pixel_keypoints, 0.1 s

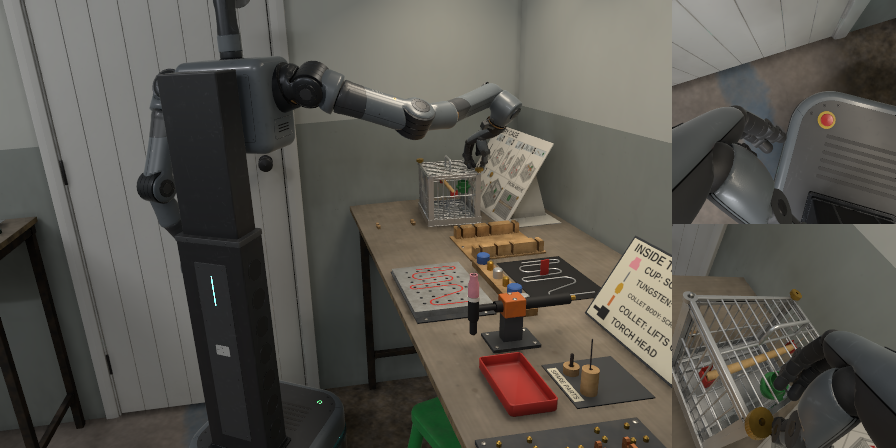R 460 -191 1781, 8 94 33, -52 -25 82, 26, tips 12 30 122, 26 72 125, 6 72 124, -13 40 66. L -397 346 1864, 47 79 -40, 18 -52 -83, 96, tips 17 13 122, 29 -106 123, 6 -107 125, -18 -107 121. Base. Camera 1440, -7 -94 -32

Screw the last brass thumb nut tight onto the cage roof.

R639359491646416489632413492t503490502i500500500m500499500r500500500 L371605500384640500384658500m500500500 B500500500
